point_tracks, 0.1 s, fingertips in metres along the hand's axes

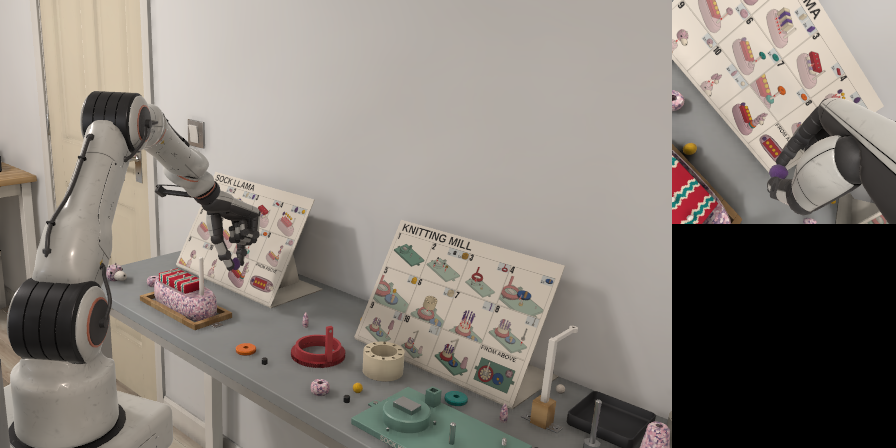R -253 91 1778, 14 97 17, 53 -22 82, 8, tips 21 44 176, 22 84 178, 9 64 89, -15 60 80, -31 60 73. Base. Camera 1552, 3 -96 -29
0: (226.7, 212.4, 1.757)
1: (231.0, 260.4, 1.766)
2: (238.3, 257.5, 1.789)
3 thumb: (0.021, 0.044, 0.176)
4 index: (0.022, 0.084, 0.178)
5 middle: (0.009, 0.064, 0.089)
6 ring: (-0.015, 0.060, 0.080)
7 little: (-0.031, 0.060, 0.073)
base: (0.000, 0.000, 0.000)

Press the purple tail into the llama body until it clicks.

0: (207.0, 206.4, 1.772)
1: (213.1, 253.7, 1.780)
2: (218.7, 251.8, 1.796)
3 thumb: (0.022, 0.054, 0.174)
4 index: (0.023, 0.076, 0.176)
6 ring: (-0.015, 0.060, 0.081)
7 little: (-0.031, 0.060, 0.072)
